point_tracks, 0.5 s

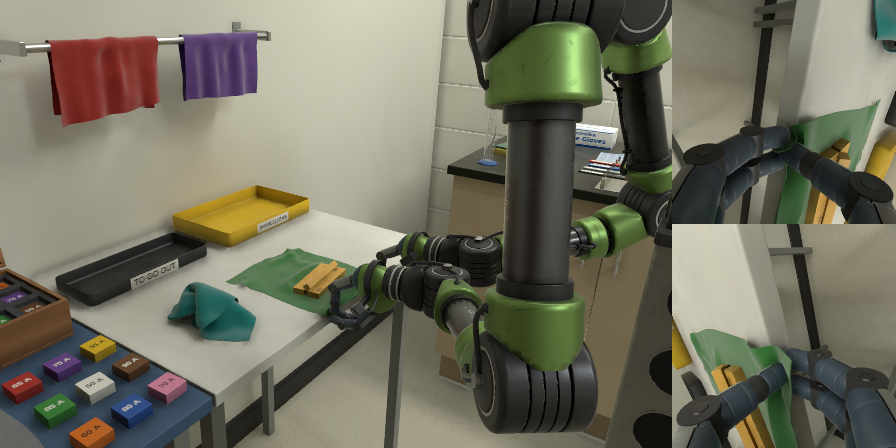R 93 119 1183, -60 50 63, 48 85 -21, 0, tips 0 -5 142, 12 8 145, -12 8 145. L 1 167 1056, -60 50 63, -61 -79 5, 0, tips 0 5 141, 12 -4 143, -12 -6 144. Base. Camera 549, 2 -93 -37
0: (419.2, 253.0, 1.108)
1: (377.2, 275.4, 1.185)
2: (381.9, 283.8, 1.181)
3: (0.000, -0.005, 0.142)
4: (0.012, 0.008, 0.145)
5: (-0.012, 0.008, 0.145)
10: (377.1, 284.5, 0.981)
11: (332.4, 307.8, 1.057)
12: (338.8, 316.4, 1.056)
13: (0.000, 0.005, 0.141)
14: (0.012, -0.004, 0.143)
15: (-0.012, -0.006, 0.144)
base: (0.000, 0.000, 0.000)

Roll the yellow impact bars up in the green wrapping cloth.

0: (417.7, 246.5, 1.106)
1: (376.4, 270.5, 1.183)
2: (381.3, 278.7, 1.178)
3: (0.000, 0.009, 0.135)
4: (0.012, -0.005, 0.140)
5: (-0.012, -0.005, 0.140)
10: (375.1, 277.6, 0.978)
11: (331.1, 302.7, 1.053)
12: (337.8, 311.2, 1.052)
13: (0.000, -0.015, 0.129)
14: (0.012, 0.011, 0.135)
15: (-0.012, 0.012, 0.135)
